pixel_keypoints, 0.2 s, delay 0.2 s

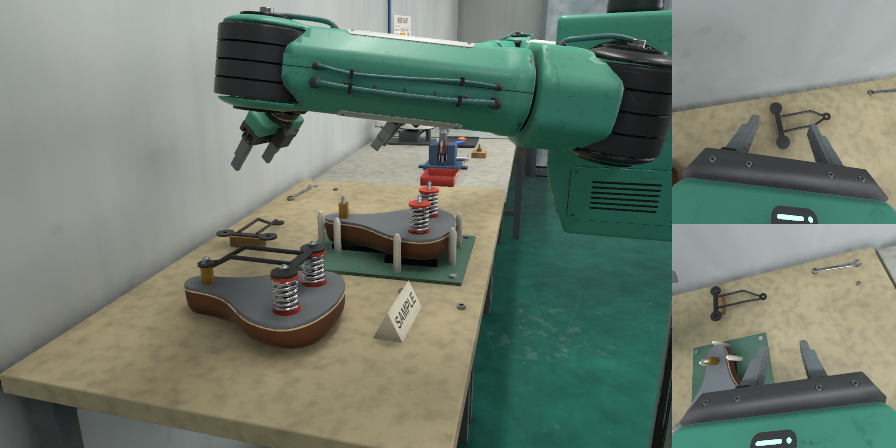R 99 -182 1279, -55 70 46, 36 -30 88, 46. L -164 -127 1137, -48 62 63, 63 -26 73, 72. Base. Camera 414, -3 -95 -31

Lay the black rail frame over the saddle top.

R576312500 L432356509437413513396423530 B500500500
